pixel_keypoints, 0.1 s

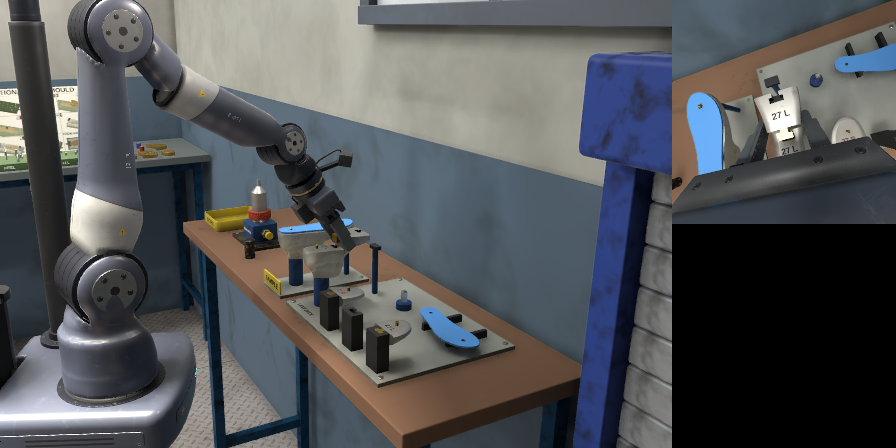R 11 29 1261, 47 75 47, 45 26 -86, 49. Base. Camera 1389, 0 -96 -29

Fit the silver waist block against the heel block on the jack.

R473449500497516497511529504
